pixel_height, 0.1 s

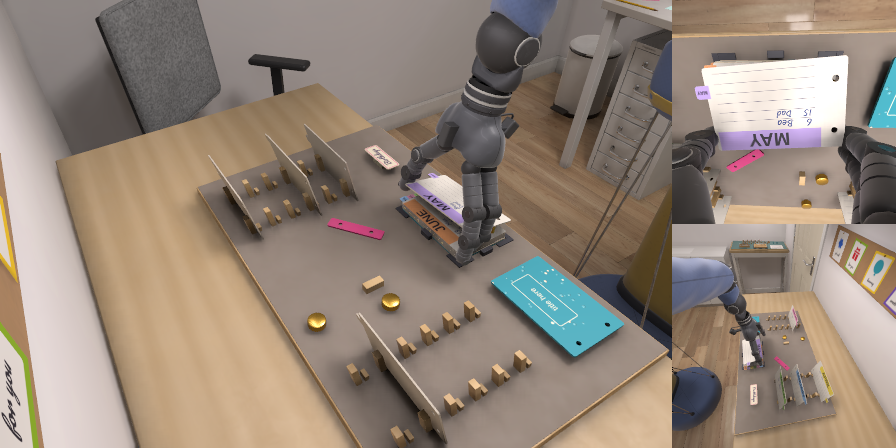R 140 504 582, -24 97 -9, 44 2 -90, 144, tips 0 -90 174, 15 67 180, -15 86 179. Base. Camera 571, -2 67 75, 100 3 0

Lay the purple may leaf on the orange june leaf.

R437213063500503500486t500506502i500490501m500500500 B500500500
